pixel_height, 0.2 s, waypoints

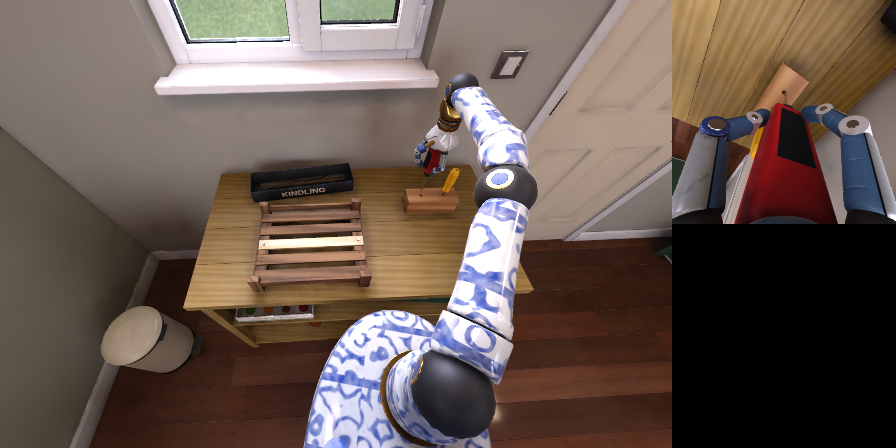R 312 584 644, 1 100 2, -11 -2 99, 40, tips 0 -25 146, 27 15 146, -24 13 146. Base. Camera 810, 0 82 58, 100 0 0

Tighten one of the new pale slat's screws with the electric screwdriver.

R422168238500520501485t500532482i460479473m538479473 B500500500
